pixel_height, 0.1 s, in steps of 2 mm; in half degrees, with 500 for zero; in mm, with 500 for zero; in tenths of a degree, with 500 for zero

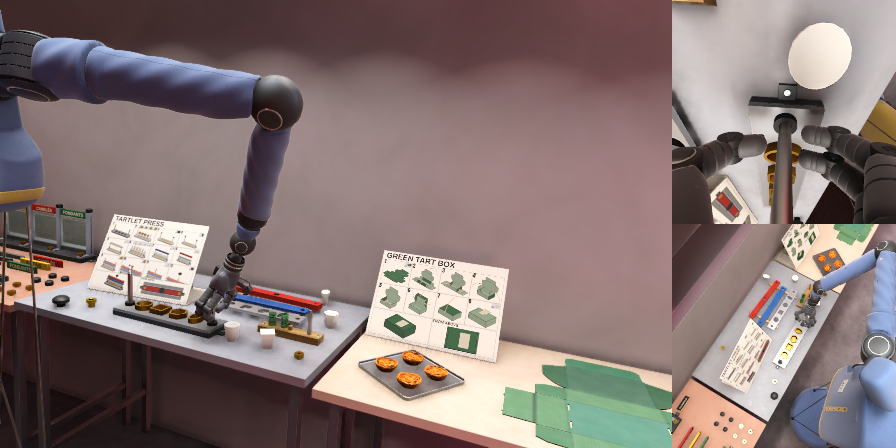R -346 561 1444, -36 92 16, -38 1 -93, 35, tips 0 -30 159, 15 28 160, -15 27 160. Base. Camera 1419, 1 17 99, 100 -7 0

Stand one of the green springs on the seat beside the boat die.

R212303445495500488507t500497500i500504500m500503500 B500500500
